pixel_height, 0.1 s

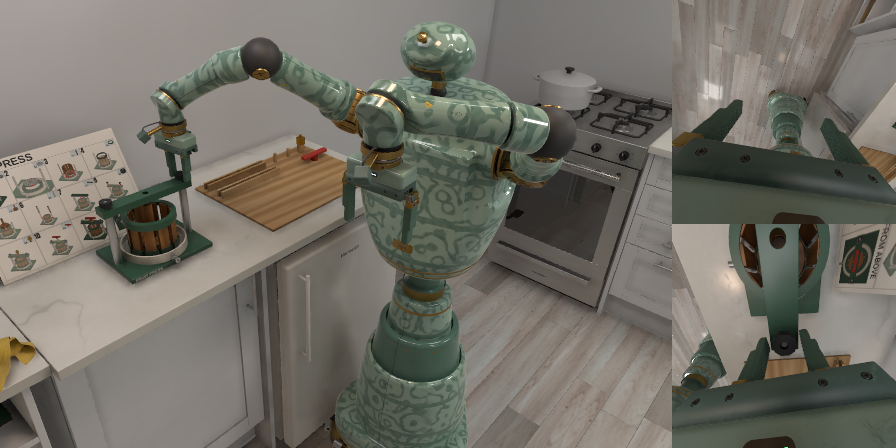R -409 693 1383, 0 100 0, -84 0 55, 43. L 81 515 846, 0 100 0, -79 0 61, 110. Base. Camera 894, 1 52 85, 100 -2 0

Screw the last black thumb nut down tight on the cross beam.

R179173200500500500460 L376223379
